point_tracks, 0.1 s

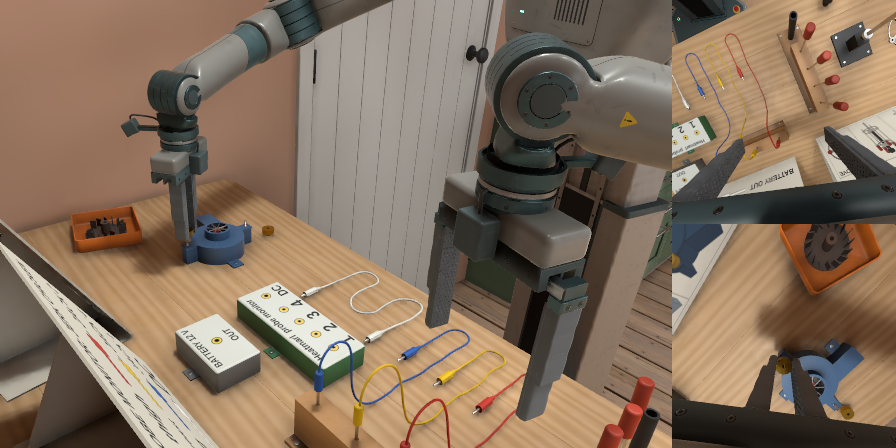R -282 12 1090, -5 88 46, 22 -44 87, 23. L 139 126 555, -5 89 46, 45 43 -78, 128. Base. Camera 1396, 5 -89 -46
0: (180.7, 170.1, 1.034)
1: (180.0, 234.6, 1.071)
2: (190.2, 224.2, 1.108)
10: (503.2, 246.0, 0.500)
11: (535.4, 407.2, 0.498)
12: (434.9, 311.7, 0.613)
base: (0.000, 0.000, 0.000)

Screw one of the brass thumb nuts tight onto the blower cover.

0: (180.9, 171.8, 1.035)
1: (183.1, 233.3, 1.082)
2: (187.8, 228.4, 1.100)
10: (503.0, 245.9, 0.500)
11: (535.2, 407.1, 0.498)
12: (434.7, 311.7, 0.613)
